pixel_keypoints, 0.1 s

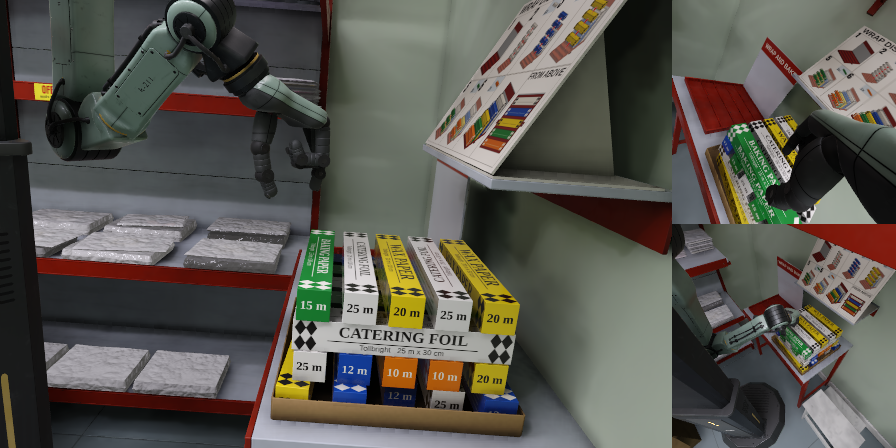R -65 -63 729, 2 95 30, 87 -17 47, 35, tips 20 19 149, 20 93 150, 8 53 90, -13 48 80. Base. Camera 1210, 7 -97 -25

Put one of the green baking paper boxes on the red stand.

R452318499439441497474434500t500500500i500500500m500500499r499500500 B542500498
